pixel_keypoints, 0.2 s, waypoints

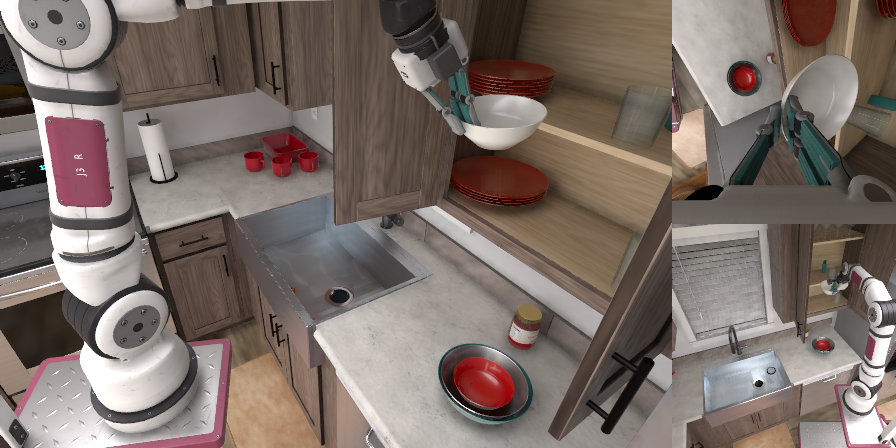R 192 -159 630, 54 59 60, 78 -62 -10, 7. Camera 912, -1 -84 -55

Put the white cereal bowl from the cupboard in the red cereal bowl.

R580359566605445558615434560
